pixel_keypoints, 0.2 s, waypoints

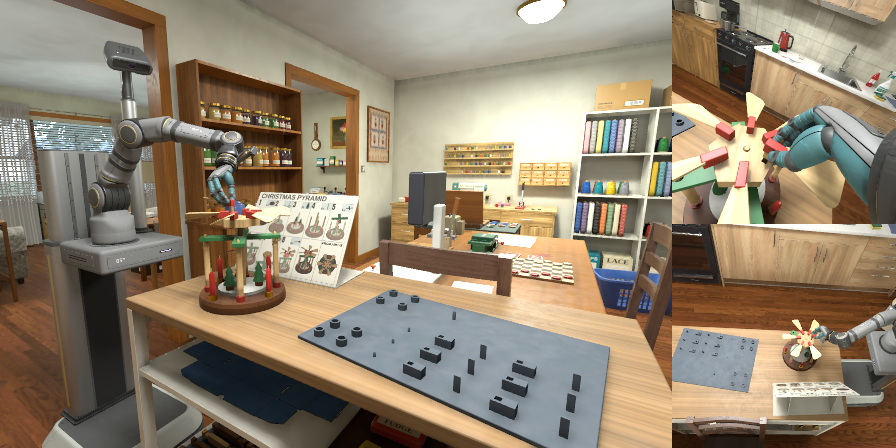R -292 -63 928, 37 92 -12, -53 10 -84, 8, tips 13 28 105, 20 49 105, 5 48 105. Base. Camera 1190, 0 -99 -16

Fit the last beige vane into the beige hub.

R379407502395466499390466507t500508498i500498499m500496498 B500500500
